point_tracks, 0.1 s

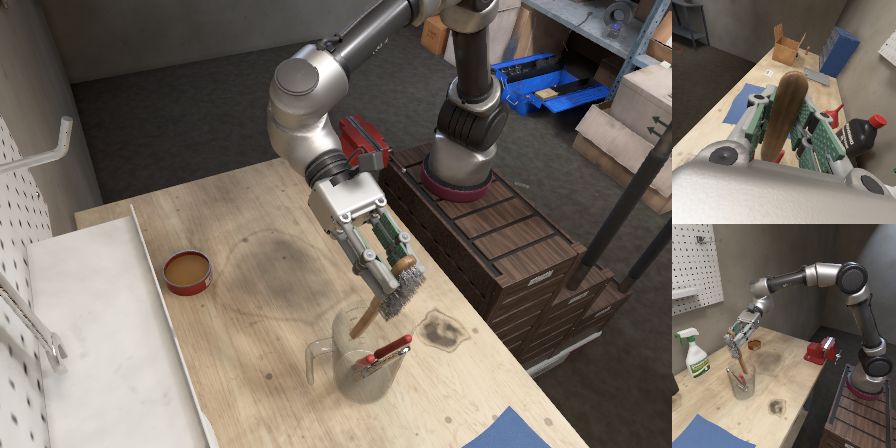R 73 63 609, 51 81 -28, -82 37 -43, 29. Camera 1681, 6 -69 -72
0: (343.8, 197.1, 0.643)
1: (408.4, 265.8, 0.620)
2: (378.2, 282.1, 0.599)

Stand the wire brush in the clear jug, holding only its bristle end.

0: (342.9, 219.3, 0.672)
1: (395.8, 290.8, 0.644)
2: (383.9, 297.5, 0.636)
